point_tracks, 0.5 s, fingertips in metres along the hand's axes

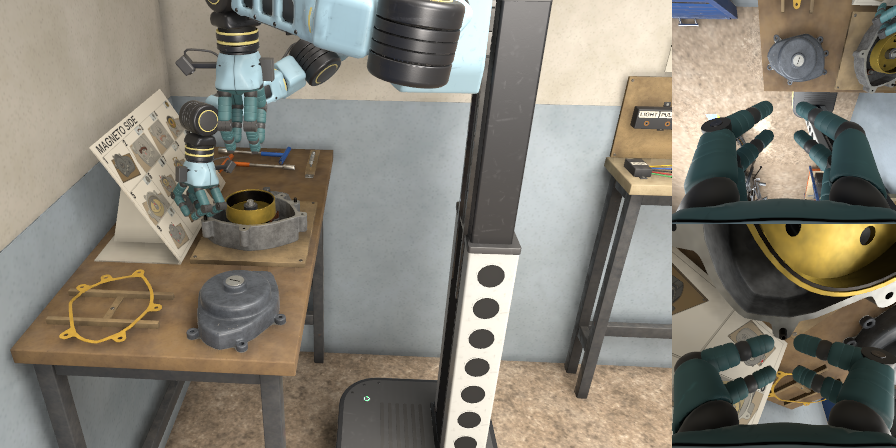R -300 -8 1276, -9 95 31, 73 28 -63, 16, tips 19 -16 109, 19 16 109, -19 16 109, -19 -16 109. L -139 -130 901, 0 88 48, 6 -47 88, 23, tips 18 20 131, 19 -19 131, -19 -20 131, -19 20 131. Base. Camera 1520, 0 -88 -47
0: (198.1, 165.1, 1.239)
1: (192.1, 217.0, 1.288)
2: (201.7, 221.4, 1.265)
3 thumb: (0.019, -0.016, 0.109)
4 index: (0.019, 0.016, 0.109)
5 middle: (-0.019, 0.016, 0.109)
6 ring: (-0.019, -0.016, 0.109)
10: (238.3, 58.9, 0.844)
11: (247.1, 133.4, 0.920)
12: (241.7, 143.2, 0.883)
13 thumb: (0.018, 0.020, 0.131)
14 index: (0.019, -0.019, 0.131)
15 middle: (-0.019, -0.020, 0.131)
16 ring: (-0.019, 0.020, 0.131)
base: (0.000, 0.000, 0.000)

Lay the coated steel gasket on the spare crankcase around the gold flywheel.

0: (196.7, 154.0, 1.228)
1: (190.7, 206.7, 1.276)
2: (200.4, 211.1, 1.253)
4 index: (0.019, 0.017, 0.109)
10: (238.4, 58.8, 0.845)
11: (247.2, 133.3, 0.921)
12: (241.8, 143.2, 0.883)
13 thumb: (0.018, 0.019, 0.131)
14 index: (0.019, -0.020, 0.131)
